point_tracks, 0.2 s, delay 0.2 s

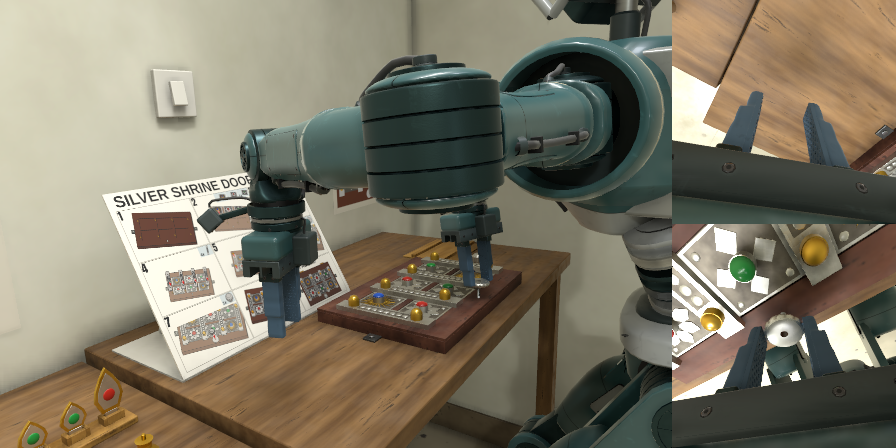R 259 96 902, 14 99 6, 84 -15 52, 36. L -65 121 629, 5 98 21, 29 -21 93, 40. Base. Camera 359, -5 -98 -21
0: (468.6, 210.8, 0.895)
1: (466.2, 279.1, 0.888)
2: (487.2, 272.7, 0.917)
10: (276.9, 226.4, 0.604)
11: (292.7, 309.5, 0.658)
12: (274.2, 328.2, 0.601)
base: (0.000, 0.000, 0.000)

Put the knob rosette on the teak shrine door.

0: (468.6, 221.1, 0.899)
1: (472.6, 287.0, 0.902)
2: (480.2, 284.6, 0.913)
